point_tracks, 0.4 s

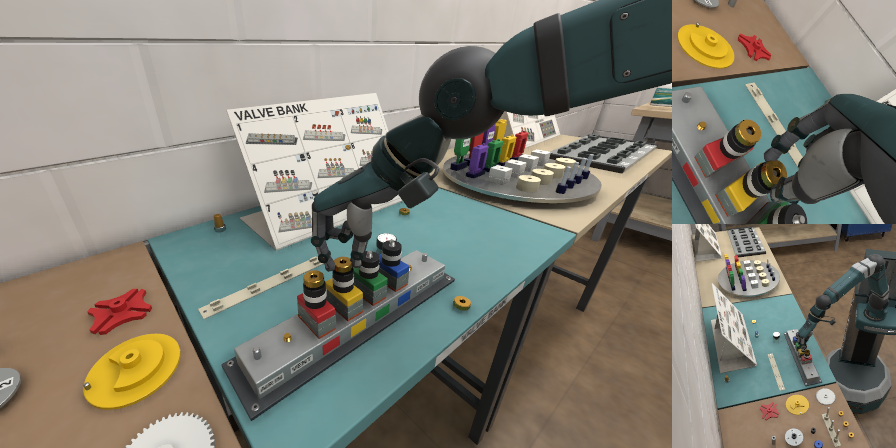R 10 48 417, 1 88 48, -87 -22 44, 3, tips 3 35 125, 26 60 126, 6 45 70. Base. Camera 360, -2 -88 -47
0: (342.0, 172.4, 0.360)
1: (349.9, 261.4, 0.412)
2: (334.9, 256.6, 0.422)
3: (0.003, 0.035, 0.125)
4: (0.026, 0.060, 0.126)
5: (0.006, 0.045, 0.070)
base: (0.000, 0.000, 0.000)

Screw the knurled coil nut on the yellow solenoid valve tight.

0: (342.2, 172.4, 0.360)
1: (349.3, 261.0, 0.413)
2: (336.0, 256.9, 0.422)
3: (0.016, 0.040, 0.122)
4: (0.018, 0.054, 0.123)
5: (0.006, 0.045, 0.069)
